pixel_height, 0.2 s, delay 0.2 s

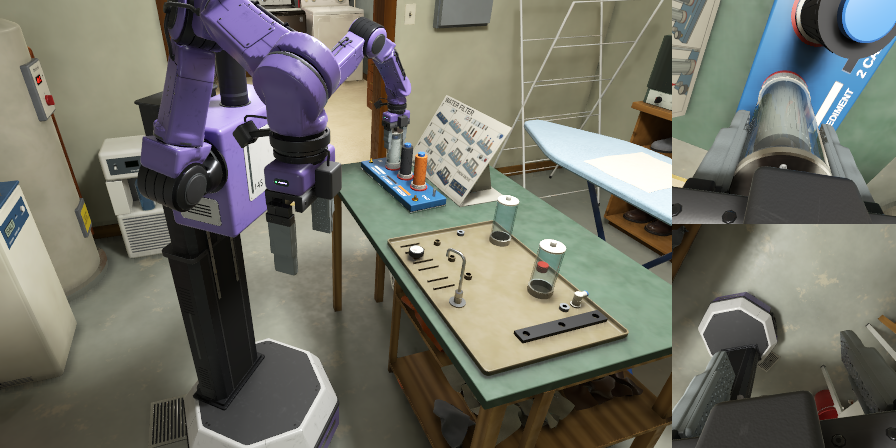R -43 320 488, 0 100 0, -40 0 -92, 94. L 216 602 1589, 0 100 0, -83 0 -56, 58. Base. Camera 736, 0 51 86, 100 1 0

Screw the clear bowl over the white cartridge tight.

R305241416 L394143134499617500497
